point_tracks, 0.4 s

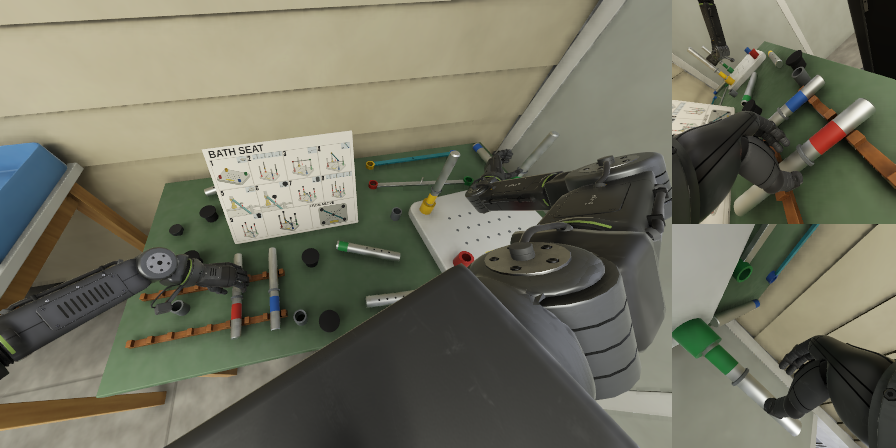R 558 -185 709, 97 -24 9, -25 -77 59, 42, tips 12 12 105, 17 66 105, 3 67 105, -11 67 102, -23 69 92. L -279 180 611, 0 57 82, -98 18 -12, 36, tips 12 -15 104, 18 -64 105, 3 -64 105, -10 -64 102, -23 -66 92. Base. Camera 651, 0 -57 -82
0: (476.8, 173.1, 0.699)
1: (518.6, 170.8, 0.691)
2: (504.6, 158.7, 0.727)
3: (0.012, 0.012, 0.105)
4: (0.017, 0.066, 0.105)
5: (0.003, 0.067, 0.105)
6: (-0.011, 0.067, 0.102)
7: (-0.023, 0.069, 0.092)
10: (212.6, 271.8, 0.512)
11: (222.0, 291.1, 0.608)
12: (243.1, 286.8, 0.614)
13: (0.012, -0.015, 0.104)
14: (0.018, -0.064, 0.105)
15: (0.003, -0.064, 0.105)
16: (-0.010, -0.064, 0.102)
17: (-0.023, -0.066, 0.092)
base: (0.000, 0.000, 0.000)

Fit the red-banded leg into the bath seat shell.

0: (476.9, 173.2, 0.699)
1: (518.6, 170.9, 0.690)
2: (504.6, 158.7, 0.727)
5: (0.003, 0.067, 0.106)
6: (-0.010, 0.068, 0.102)
7: (-0.023, 0.068, 0.092)
10: (216.5, 275.0, 0.528)
11: (224.9, 293.4, 0.624)
12: (245.5, 289.0, 0.630)
13: (0.013, -0.015, 0.104)
14: (0.018, -0.063, 0.106)
15: (0.003, -0.063, 0.105)
